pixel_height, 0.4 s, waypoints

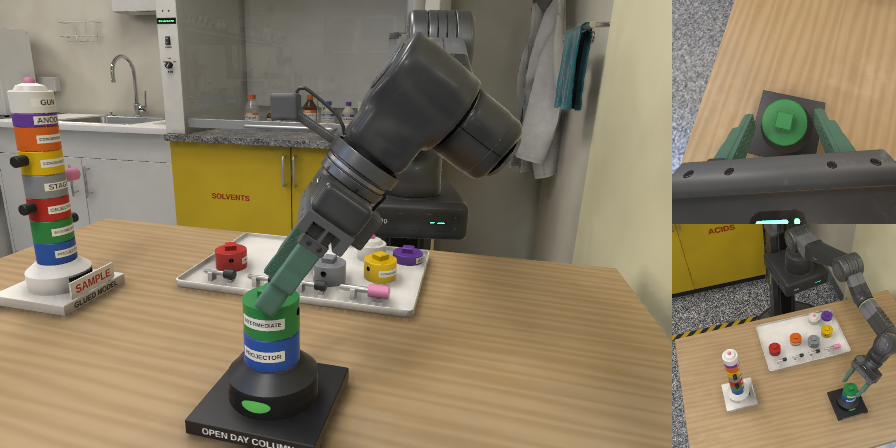R -57 191 440, -58 82 -2, -3 0 100, 68. Base. Camera 331, 0 28 96, 100 -1 0

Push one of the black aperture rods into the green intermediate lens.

R280262161 B500500500
